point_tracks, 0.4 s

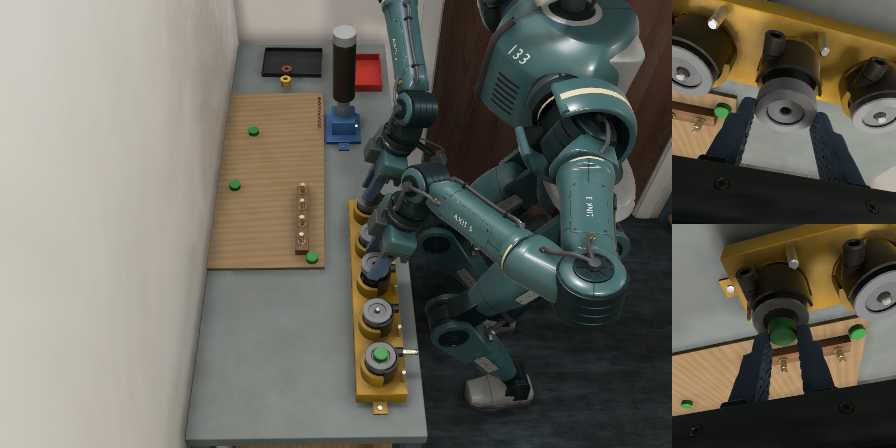R 66 -68 1310, -35 62 70, 2 75 -66, 23. L 67 65 1195, -35 62 70, 2 76 -66, 48. Base. Camera 1049, 0 -66 -75
0: (394.0, 144.6, 1.225)
1: (368.1, 180.1, 1.324)
2: (369.3, 195.9, 1.296)
10: (401.2, 217.3, 1.111)
11: (374.0, 275.0, 1.173)
12: (372.0, 244.5, 1.218)
base: (0.000, 0.000, 0.000)

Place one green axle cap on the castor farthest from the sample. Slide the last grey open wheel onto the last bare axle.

0: (393.7, 148.4, 1.233)
1: (368.1, 184.9, 1.328)
2: (369.1, 197.7, 1.306)
10: (400.5, 225.4, 1.126)
11: (373.6, 280.1, 1.191)
12: (371.8, 253.3, 1.230)
